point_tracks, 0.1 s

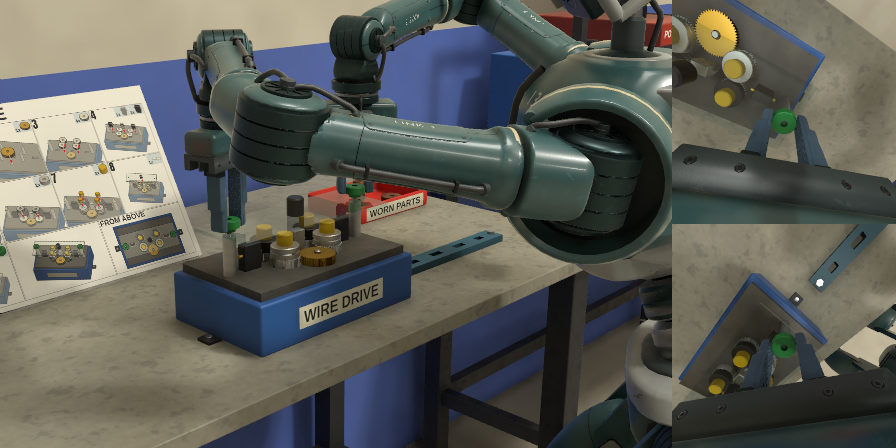R 27 -58 1393, -1 95 30, 98 -5 17, 29. L -138 -6 1232, 0 96 29, -50 25 -83, 28. Base. Camera 514, 0 -96 -29
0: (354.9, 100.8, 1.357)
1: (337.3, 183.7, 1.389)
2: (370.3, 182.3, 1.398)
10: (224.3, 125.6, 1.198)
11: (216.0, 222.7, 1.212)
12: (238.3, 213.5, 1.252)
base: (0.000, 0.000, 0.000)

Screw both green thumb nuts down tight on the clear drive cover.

0: (355.5, 101.5, 1.358)
1: (342.2, 183.2, 1.396)
2: (367.3, 184.3, 1.390)
10: (224.2, 126.2, 1.199)
11: (215.7, 221.3, 1.222)
12: (239.8, 215.8, 1.245)
